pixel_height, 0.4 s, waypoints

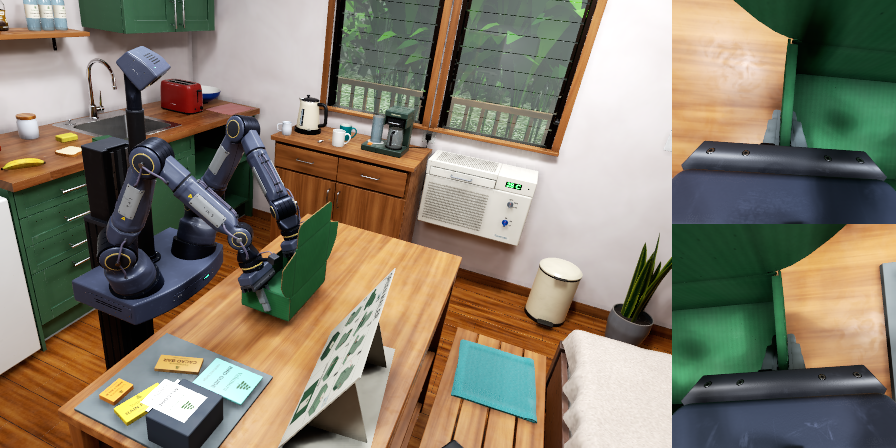R -114 836 1127, 40 90 -18, -40 0 -91, 9. L -20 842 1348, 39 91 -17, -40 0 -91, 9. Base. Camera 899, 4 44 90, 99 -10 0

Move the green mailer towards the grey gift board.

R267304063500500500497 L304269058500500499497 B502418499
